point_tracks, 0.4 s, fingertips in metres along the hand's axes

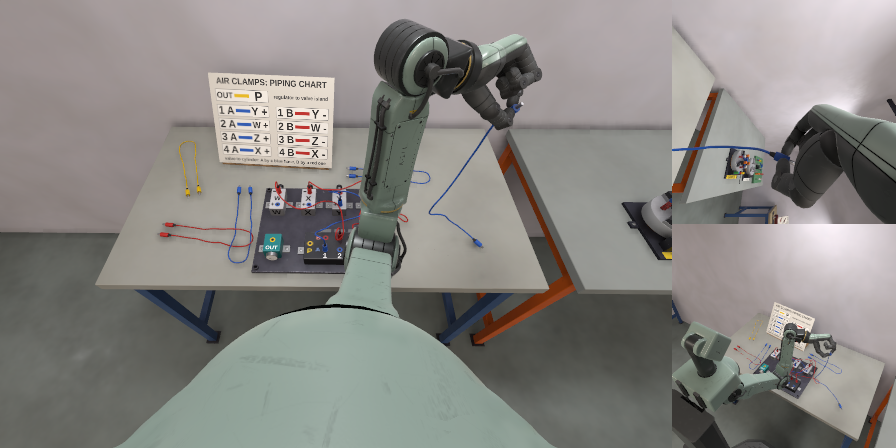R 307 -192 512, 76 50 42, 43 -86 26, 0, tips 23 41 129, 25 67 131, 8 54 75, -13 52 67. Base. Head 0 56. Camera 811, 0 -56 -83
0: (476.1, 58.7, 0.462)
1: (513.8, 115.0, 0.510)
2: (517.1, 105.8, 0.515)
3 thumb: (0.023, 0.041, 0.129)
4 index: (0.025, 0.067, 0.131)
5 middle: (0.008, 0.054, 0.075)
6 ring: (-0.013, 0.052, 0.067)
base: (0.000, 0.000, 0.000)
head: (0.001, 0.977)

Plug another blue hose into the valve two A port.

0: (414.4, 97.5, 0.511)
1: (450.9, 146.4, 0.565)
2: (454.1, 138.0, 0.571)
3 thumb: (0.024, 0.051, 0.125)
4 index: (0.026, 0.057, 0.125)
5 middle: (0.008, 0.053, 0.076)
